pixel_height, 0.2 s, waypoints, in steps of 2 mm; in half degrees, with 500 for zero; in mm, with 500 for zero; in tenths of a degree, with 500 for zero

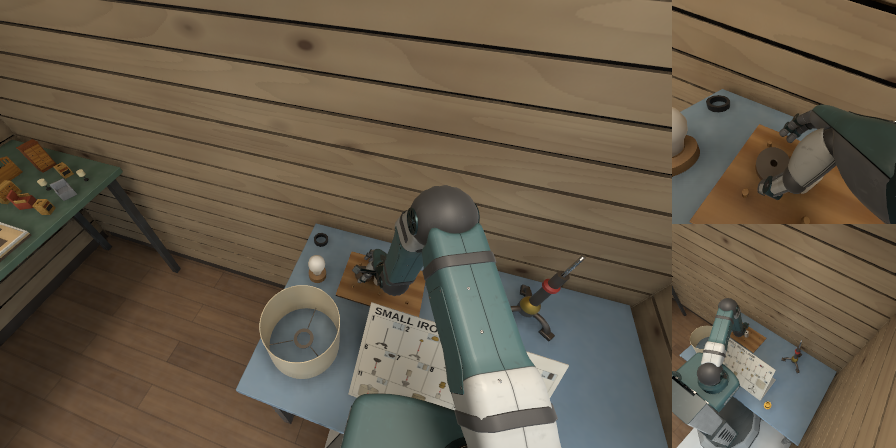R 95 888 535, -39 91 16, 37 0 93, 71, tips 15 3 124, 24 89 125, 6 90 125. Base. Camera 1693, 0 78 63, 100 0 0

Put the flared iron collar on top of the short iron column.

R364270397500500500499t500500500i500500500m500500500 B500500500
